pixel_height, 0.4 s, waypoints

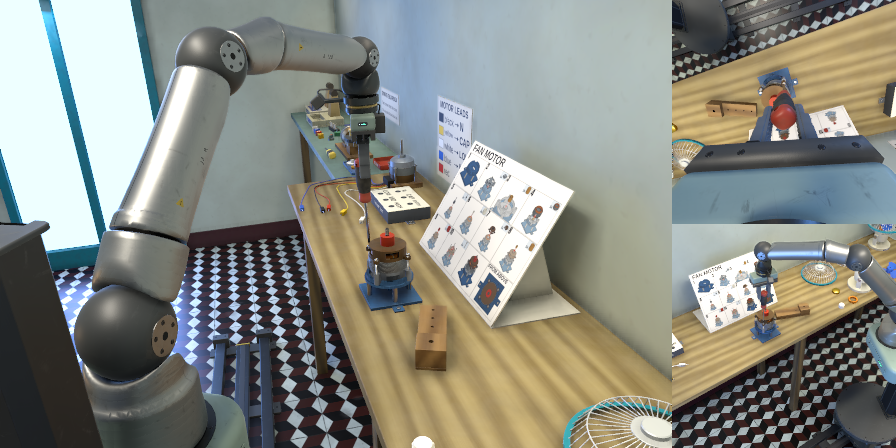R 38 327 1094, 0 100 0, 2 0 100, 31. Base. Camera 610, -2 38 93, 100 7 0

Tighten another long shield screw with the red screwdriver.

R364168284500398500491
